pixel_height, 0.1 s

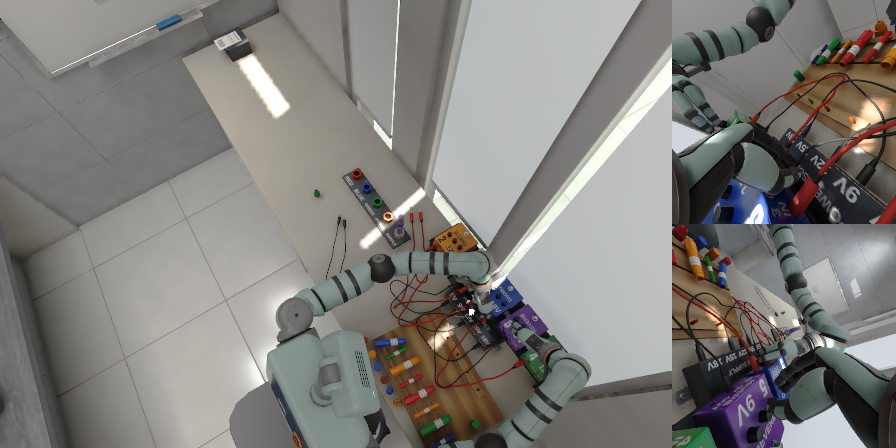R 432 1330 248, 10 92 37, -70 -20 69, 18, tips 12 24 104, 18 55 105, 3 54 105. L 339 1409 339, 0 100 1, -36 0 93, 7, tips 17 -31 104, 18 -50 106, 4 -50 106. Base. Camera 1509, -8 90 42, 100 8 0

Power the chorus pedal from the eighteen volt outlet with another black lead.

R519333179499500500501t500501500i500499501m500500500 L477309102500500500503t500502500i501498500m500499500
